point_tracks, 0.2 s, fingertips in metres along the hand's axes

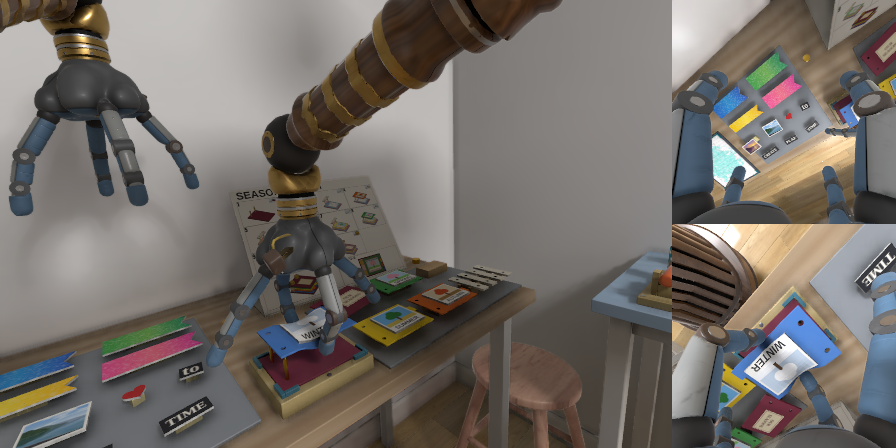R -44 165 489, 6 98 17, -58 -10 81, 79, tips 0 -50 179, 139 0 163, 0 49 179, -139 0 162. L -337 -53 484, 8 96 25, 71 -23 67, 195, tips 0 110 179, 110 0 179, 0 -110 179, -110 0 179. Base. Camera 1125, -8 -98 -19
0: (300.5, 254.5, 0.468)
1: (324.3, 341.4, 0.449)
2: (292.0, 317.5, 0.529)
3 thumb: (0.000, -0.050, 0.179)
4 index: (0.139, 0.000, 0.163)
5 middle: (0.000, 0.049, 0.179)
6 ring: (-0.139, 0.000, 0.162)
10: (97.2, 107.4, 0.454)
11: (188.9, 179.4, 0.556)
12: (22.9, 202.2, 0.412)
13 thumb: (0.000, 0.110, 0.179)
14 index: (0.110, 0.000, 0.179)
15 middle: (0.000, -0.110, 0.179)
16 ring: (-0.110, 0.000, 0.179)
base: (0.000, 0.000, 0.000)

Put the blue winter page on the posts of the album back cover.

0: (300.8, 255.0, 0.468)
1: (323.0, 341.6, 0.450)
2: (292.6, 318.1, 0.527)
3 thumb: (0.000, -0.048, 0.178)
5 middle: (0.000, 0.046, 0.178)
10: (97.3, 107.3, 0.454)
11: (189.0, 179.3, 0.556)
12: (22.9, 202.1, 0.412)
